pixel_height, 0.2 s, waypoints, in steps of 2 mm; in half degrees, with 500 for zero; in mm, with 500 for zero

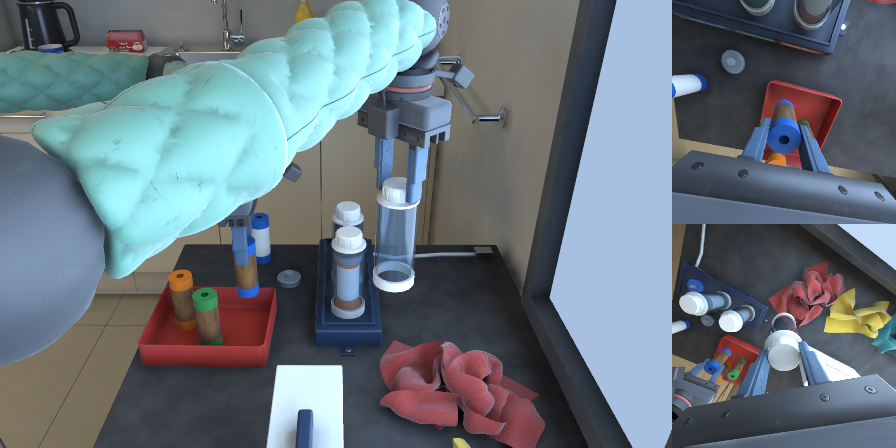R 82 312 669, 0 100 0, 67 0 -74, 41. L -150 487 795, 0 100 0, 0 0 -100, 38. Camera 1416, 0 48 88, 100 0 0

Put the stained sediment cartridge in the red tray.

R397185552500500500490 L239253464500500500492
